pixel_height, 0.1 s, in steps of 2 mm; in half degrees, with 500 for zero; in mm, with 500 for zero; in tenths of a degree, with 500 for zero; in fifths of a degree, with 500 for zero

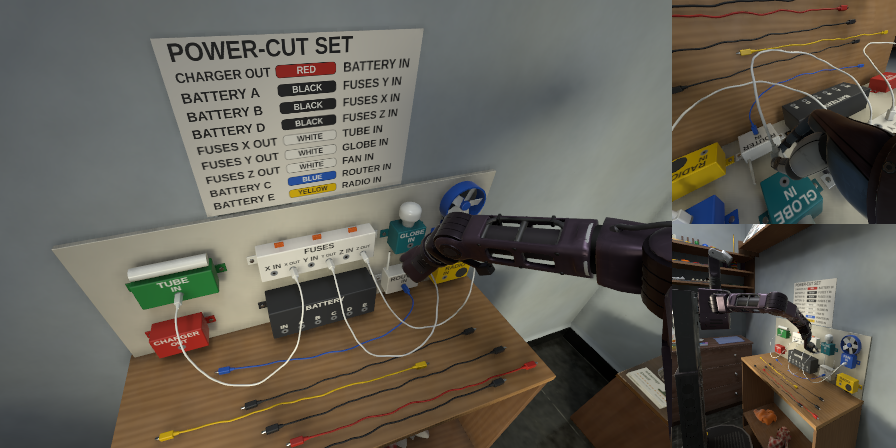R 196 492 490, 31 55 77, -68 70 -23, 1, tips 13 31 104, 13 50 105, 6 38 52, -8 35 47, -18 35 43. Base. Head -8 38. Camera 1519, 0 61 79, 100 0 0

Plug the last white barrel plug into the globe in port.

R423263513500500500499t501512496i502488495m500500500r500500500l500500500 B500500500
